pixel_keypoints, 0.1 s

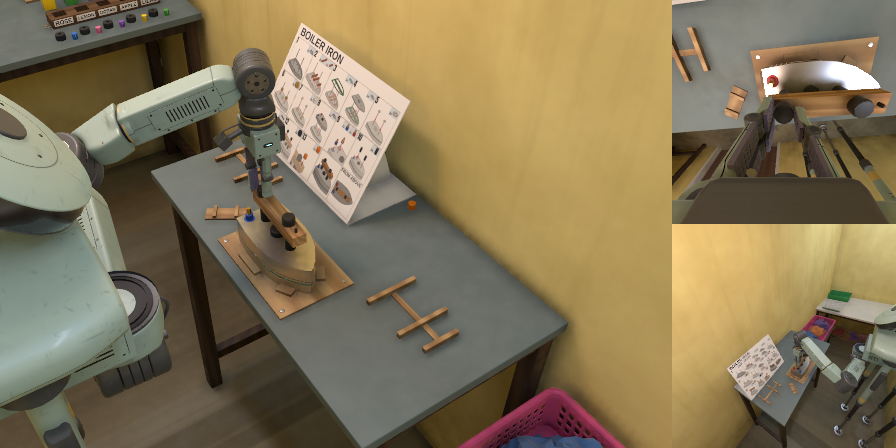R -143 -79 1380, 0 74 67, 47 59 -66, 25. Base. Camera 1023, 0 -75 -67

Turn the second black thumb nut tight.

R423364500421427502432450498 B500500500
